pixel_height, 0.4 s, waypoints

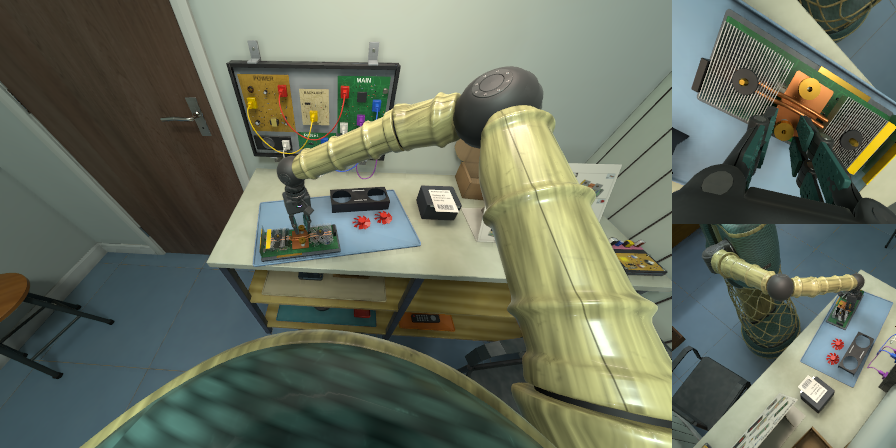R -128 609 550, 0 100 -1, -93 0 -36, 28. Camera 680, 0 74 67, 100 0 0

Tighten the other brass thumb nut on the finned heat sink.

R300224071500402501500
